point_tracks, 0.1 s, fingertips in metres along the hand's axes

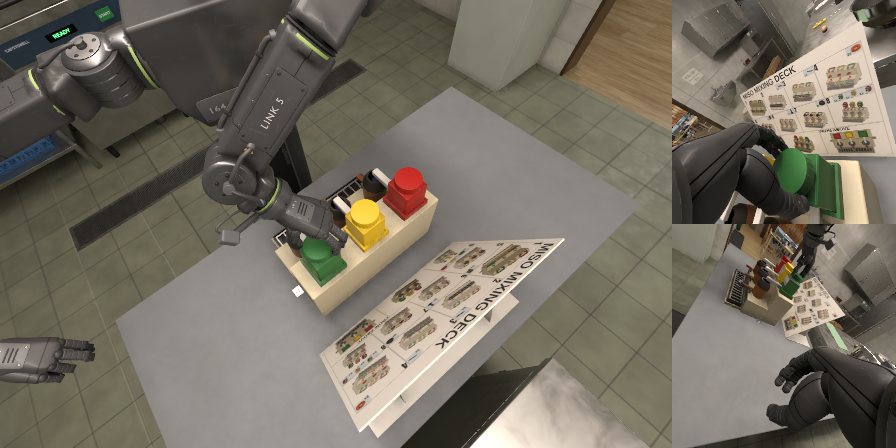R -452 228 555, 10 47 88, 99 -10 -7, 22, tips 13 22 104, 20 57 105, 6 56 105, -9 34 55, -18 33 50. L -32 37 559, 11 47 88, -97 -13 19, 54, tips 13 -6 105, 20 -72 105, 5 -72 105, -8 -34 55, -18 -33 50. Base. Camera 750, -10 -47 -88
0: (7.0, 344.4, 0.450)
1: (65.1, 354.5, 0.556)
2: (87.5, 352.8, 0.554)
3 thumb: (0.013, 0.022, 0.104)
4 index: (0.020, 0.057, 0.105)
5 middle: (0.006, 0.056, 0.105)
6 ring: (-0.009, 0.034, 0.055)
7 little: (-0.018, 0.033, 0.050)
10: (303.4, 209.1, 0.454)
11: (296.5, 240.9, 0.566)
12: (337.1, 247.0, 0.552)
13 thumb: (0.013, -0.006, 0.105)
14 index: (0.020, -0.072, 0.105)
15 middle: (0.005, -0.072, 0.105)
16 ring: (-0.008, -0.034, 0.055)
17 little: (-0.018, -0.033, 0.050)
base: (0.000, 0.000, 0.000)

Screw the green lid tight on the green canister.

0: (7.2, 344.5, 0.450)
1: (65.2, 354.5, 0.556)
2: (87.7, 352.8, 0.554)
7 little: (-0.018, 0.033, 0.049)
10: (303.3, 209.8, 0.454)
11: (300.8, 237.7, 0.569)
12: (332.7, 251.4, 0.549)
13 thumb: (0.013, -0.010, 0.105)
14 index: (0.020, -0.066, 0.105)
15 middle: (0.005, -0.068, 0.105)
16 ring: (-0.008, -0.034, 0.054)
17 little: (-0.017, -0.033, 0.050)
